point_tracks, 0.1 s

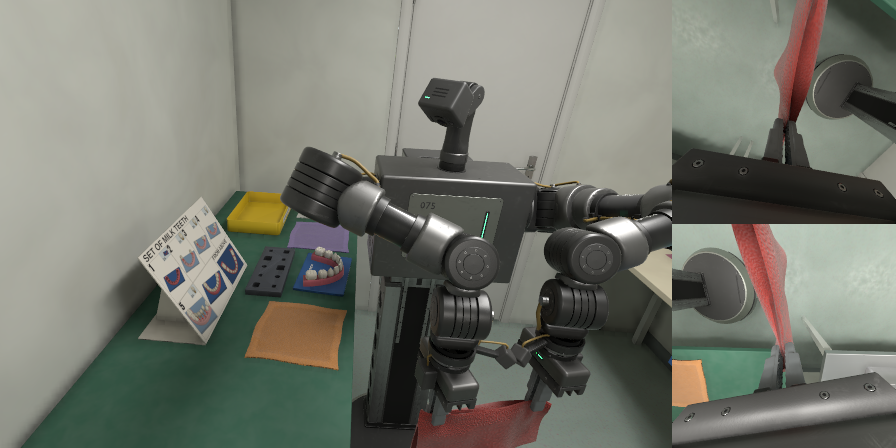R 167 316 661, -5 90 43, 19 43 -88, 6. L 350 310 698, -6 90 43, -18 -43 88, 5. Base. Camera 1588, 6 -90 -43
0: (447.9, 358.2, 0.610)
1: (432.2, 406.1, 0.672)
2: (438.7, 419.4, 0.649)
10: (554.1, 347.1, 0.646)
11: (529.5, 393.7, 0.709)
12: (538.6, 405.6, 0.687)
base: (0.000, 0.000, 0.000)

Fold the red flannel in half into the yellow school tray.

0: (447.7, 357.4, 0.611)
1: (431.9, 406.0, 0.672)
2: (438.0, 418.4, 0.651)
10: (554.8, 346.2, 0.648)
11: (531.4, 394.1, 0.708)
12: (538.6, 403.4, 0.690)
base: (-0.044, 0.000, 0.005)
